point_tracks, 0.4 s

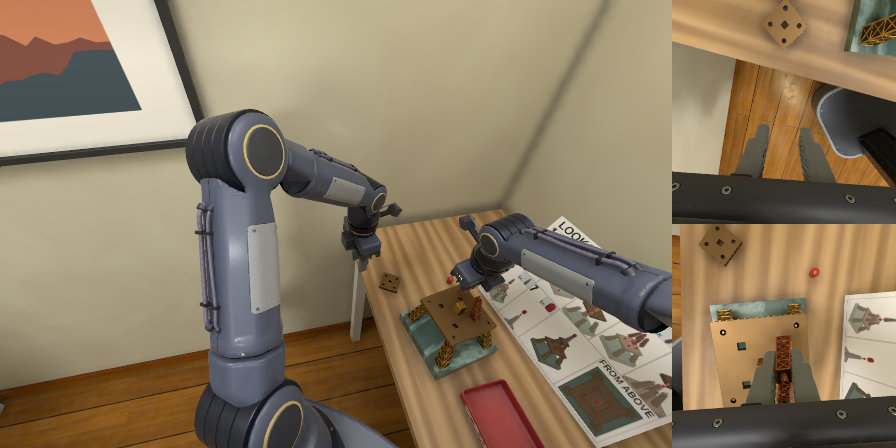R 306 142 705, 6 54 84, 92 -36 16, 14. L 59 96 778, 0 71 71, 37 66 -66, 30. Base. Camera 800, 0 -71 -71
0: (485.2, 262.0, 0.604)
1: (460.7, 287.0, 0.702)
2: (473.2, 281.4, 0.707)
10: (361.0, 227.8, 0.693)
11: (362.2, 267.7, 0.762)
12: (354.1, 253.4, 0.795)
base: (0.000, 0.000, 0.000)

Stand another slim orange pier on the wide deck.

0: (485.8, 262.7, 0.603)
1: (463.9, 286.5, 0.702)
2: (471.2, 283.2, 0.706)
10: (361.0, 227.8, 0.693)
11: (362.2, 267.7, 0.762)
12: (354.0, 253.4, 0.795)
